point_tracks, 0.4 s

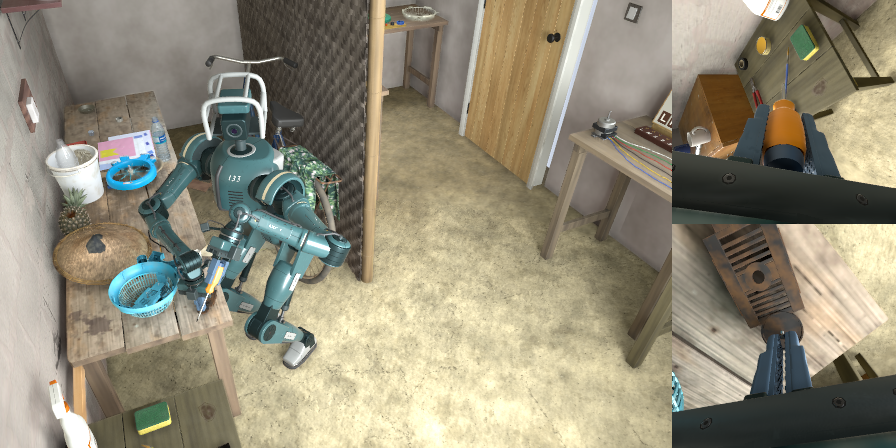R -464 284 1772, 1 79 62, 98 10 -15, 5. L -355 162 1486, -36 93 -6, 35 19 92, 30. Base. Camera 1349, -1 -79 -62
0: (193.8, 280.5, 1.698)
1: (196.8, 305.1, 1.774)
2: (203.6, 306.0, 1.770)
10: (227.7, 240.3, 1.493)
11: (217.0, 279.7, 1.509)
12: (207.2, 278.2, 1.463)
base: (0.000, 0.000, 0.000)

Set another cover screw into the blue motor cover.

0: (193.6, 279.5, 1.695)
1: (196.4, 304.2, 1.771)
2: (203.5, 305.1, 1.767)
10: (227.7, 240.2, 1.493)
11: (214.1, 279.2, 1.495)
12: (210.2, 278.6, 1.477)
